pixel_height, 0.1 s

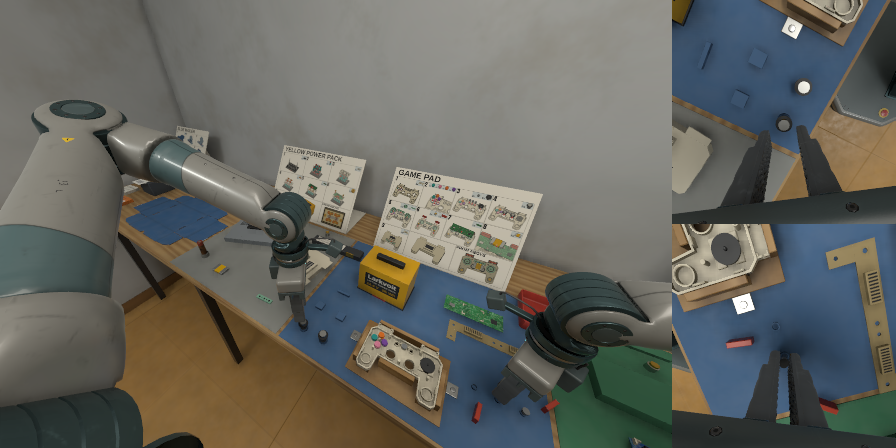R 321 506 175, 0 100 0, 83 0 56, 11. L -86 465 327, 0 100 0, 7 0 -100, 31. Base. Camera 545, 0 56 83, 100 0 0

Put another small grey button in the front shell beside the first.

R488371077500500500498 L299308080500500500500 B500500500
